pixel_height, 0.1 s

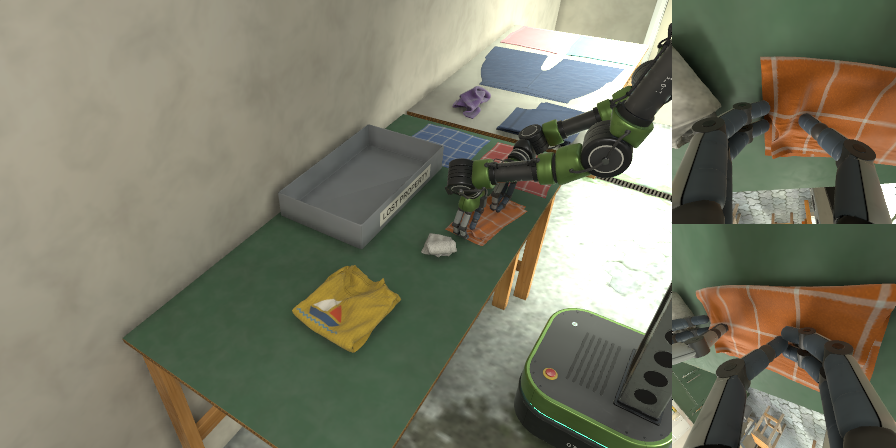R 455 984 1299, -36 87 -35, 61 50 61, 0, tips 0 -4 145, 12 6 146, -12 4 147. L 349 987 1193, 0 100 0, 71 0 70, 32, tips 0 25 145, 12 -24 146, -12 -23 146. Base. Camera 1004, -3 62 78, 100 4 0

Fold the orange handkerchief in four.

R495205020t500503499i500499499m500498499 L467229014500500500501t500500500i500500500m500500500 B500500500
